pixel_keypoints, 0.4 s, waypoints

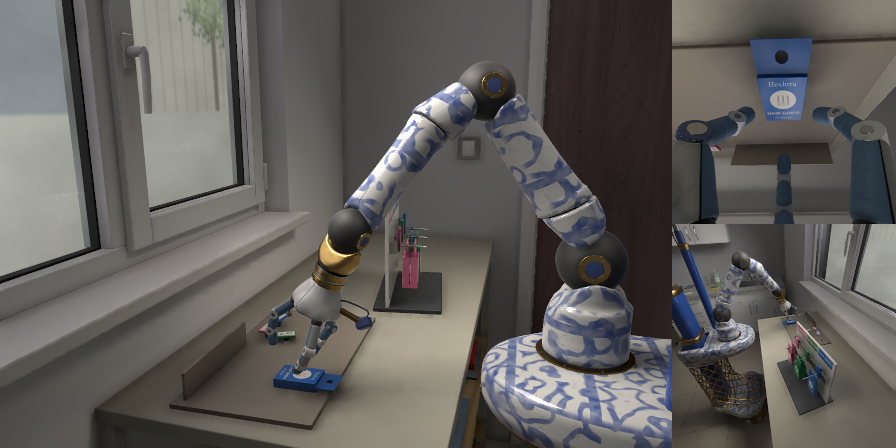R -73 229 987, -38 87 31, -71 -6 -70, 74, tips 0 -45 147, 39 23 146, -39 22 147. Base. Camera 1351, -2 -98 -21

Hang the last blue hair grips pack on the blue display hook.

R482632511477707512436718507t500500500i500500500m500501500 B500500500
